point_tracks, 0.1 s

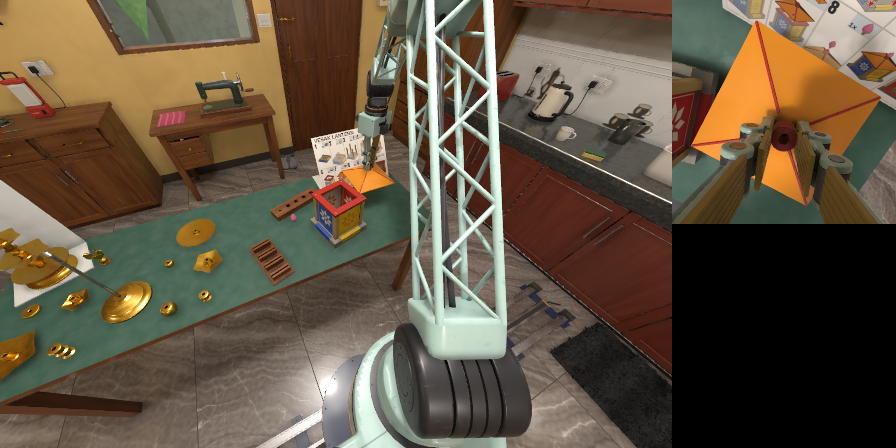R 157 -285 1065, 0 66 75, 69 -54 47, 25. Camera 1585, 0 -66 -75
0: (371.1, 139.4, 0.974)
1: (365.1, 165.1, 1.054)
2: (371.0, 161.1, 1.075)

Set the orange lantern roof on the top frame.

0: (372.3, 127.5, 0.933)
1: (367.5, 154.2, 1.018)
2: (370.4, 152.4, 1.028)
